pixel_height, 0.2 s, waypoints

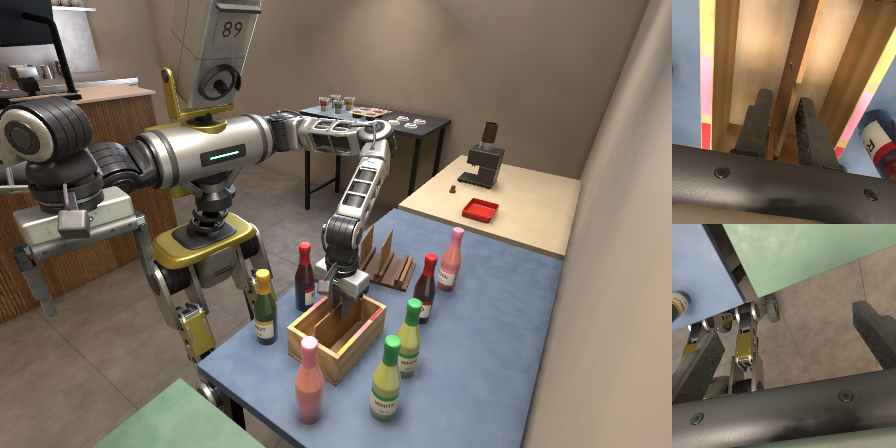R -304 323 390, 0 100 0, -68 0 -73, 110. L 29 568 609, 0 100 0, -80 0 60, 22. Base. Camera 663, 2 49 87, 100 -4 0

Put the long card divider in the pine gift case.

R100283341 L338311097499499501500 B500500500
